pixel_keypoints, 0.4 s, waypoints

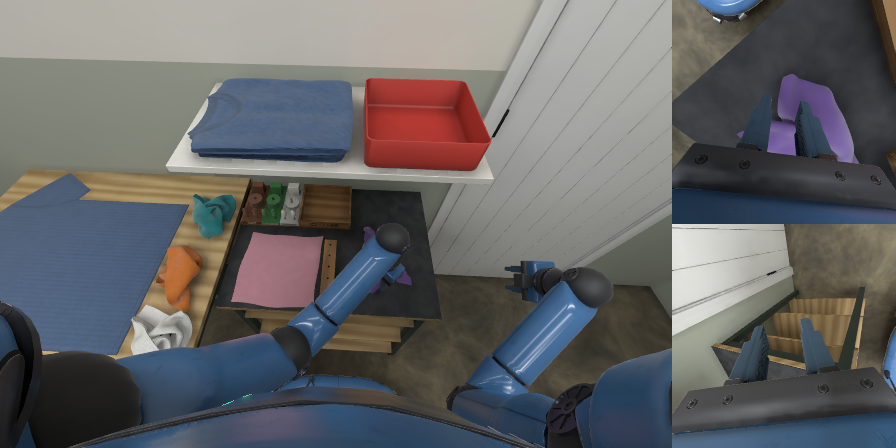R 480 148 735, 3 12 99, -4 99 -12, 38. L 125 164 783, 0 58 82, -66 -61 43, 29. Head 3 54. Camera 794, 0 -58 -81

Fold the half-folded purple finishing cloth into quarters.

R706585500 L547568555534583549546601553 E501500
